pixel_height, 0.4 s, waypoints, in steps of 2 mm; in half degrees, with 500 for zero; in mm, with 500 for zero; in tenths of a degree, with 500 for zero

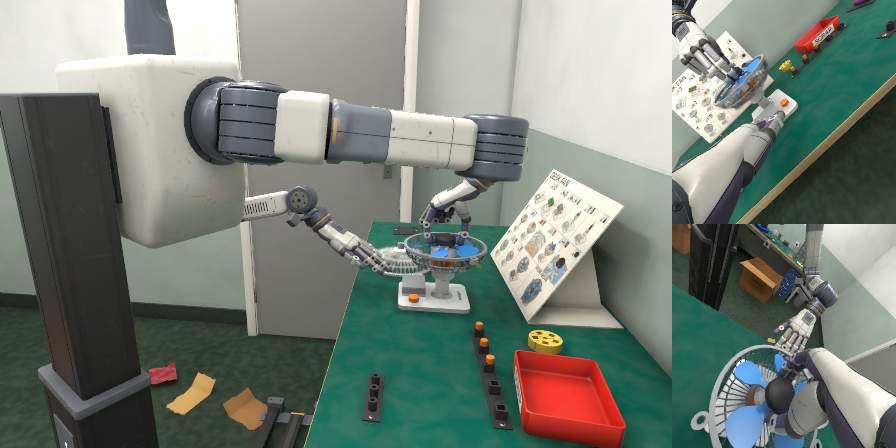R 248 330 986, 0 100 1, -95 0 30, 53, tips 15 13 125, 24 81 125, 6 81 125, -10 40 66, -21 39 60. L 22 450 1052, 8 100 -3, -94 9 33, 29, tips 56 -104 74, 26 -141 100, 4 -153 102, -18 -145 97, -40 -122 85. Base. Camera 1356, 0 29 96, 100 1 0

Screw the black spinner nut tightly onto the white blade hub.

R444236514500412500475t501514499i499492500m500493500r500500497l500501498 L345274454500500500501t500500500i500497496m500500500r500500500l500499500 B500500500
